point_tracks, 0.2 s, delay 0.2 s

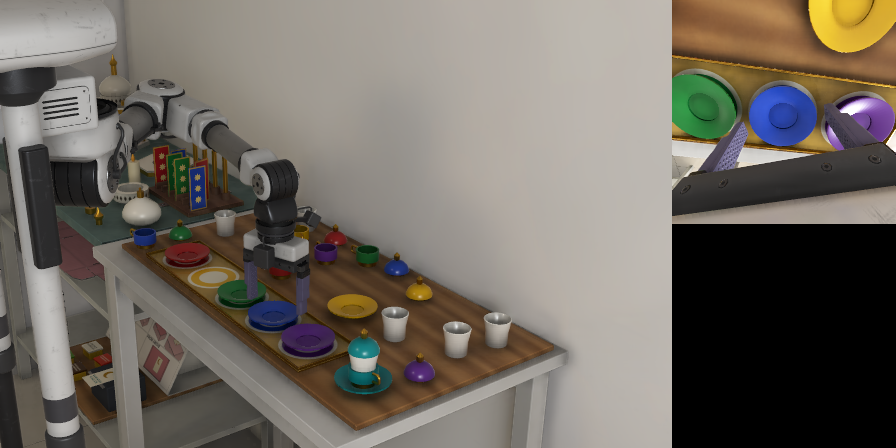R -106 134 1672, -1 93 37, 83 21 -51, 99. Base. Camera 1555, 1 -93 -37
0: (274.9, 235.9, 1.628)
1: (249.3, 290.0, 1.703)
2: (302.9, 306.9, 1.642)
base: (0.000, 0.000, 0.000)

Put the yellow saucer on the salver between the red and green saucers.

0: (314.0, 215.8, 1.632)
1: (285.6, 270.2, 1.708)
2: (342.8, 287.1, 1.644)
